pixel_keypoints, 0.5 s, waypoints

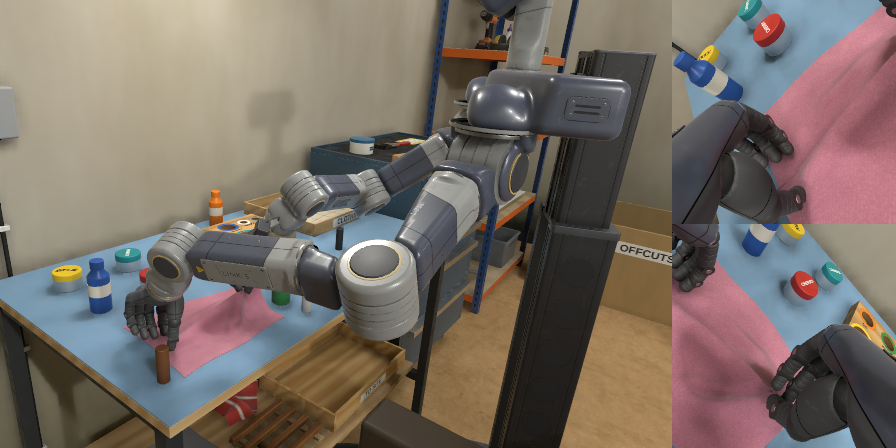R -182 124 951, -7 94 34, -93 -19 33, 0, tips 18 37 122, 21 56 124, 4 46 125, -12 47 121, -28 88 110. L -299 197 839, -7 94 33, 64 30 -71, 33, tips 15 -23 125, 21 -71 126, 4 -71 126, -12 -72 122, -28 -74 109. Base. Camera 501, 7 -94 -33

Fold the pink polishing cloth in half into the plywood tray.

R408508499t499507498i500498499m500496498l500501500 L329579499341687485322653512t500519499i500487500m500486500r500487500l500487500 B500500500
